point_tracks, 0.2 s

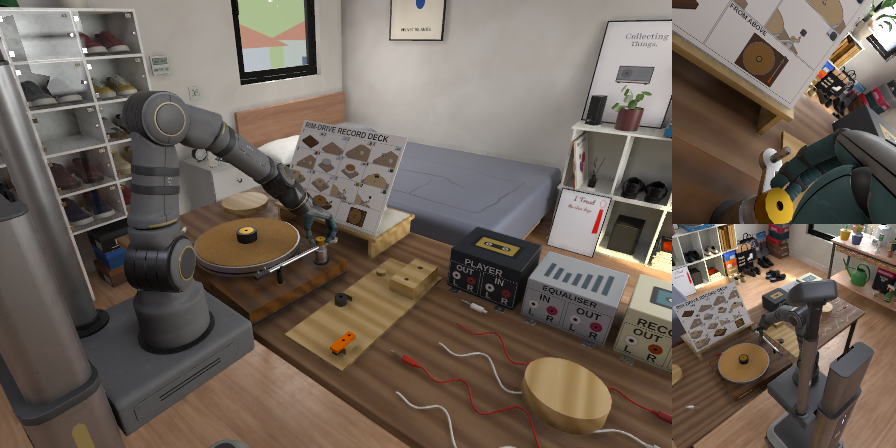R -43 40 1079, 1 90 44, 91 -19 37, 29, tips 13 18 104, 18 61 106, 4 60 105. Base. Camera 1417, -2 -90 -44
0: (317.4, 196.4, 1.027)
1: (310.1, 240.0, 1.070)
2: (327.2, 236.2, 1.088)
3: (0.013, 0.018, 0.104)
4: (0.018, 0.061, 0.106)
5: (0.004, 0.060, 0.105)
base: (0.000, 0.000, 0.000)

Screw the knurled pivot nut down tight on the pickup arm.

0: (317.1, 196.1, 1.026)
1: (311.7, 240.8, 1.065)
2: (325.9, 234.9, 1.093)
3: (0.013, 0.019, 0.104)
